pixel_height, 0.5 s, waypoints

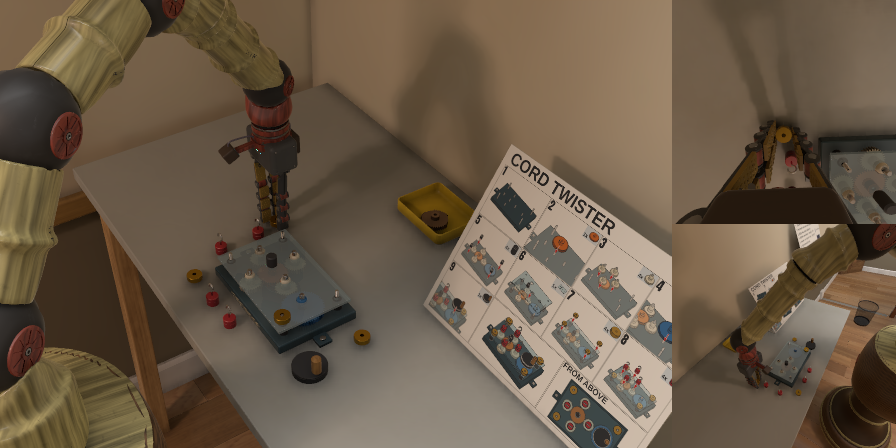R -116 1010 1250, 0 100 1, 54 0 -84, 25. Base. Camera 1034, -1 64 77, 100 1 0

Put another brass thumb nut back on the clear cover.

R275198065500488500476 B500500500
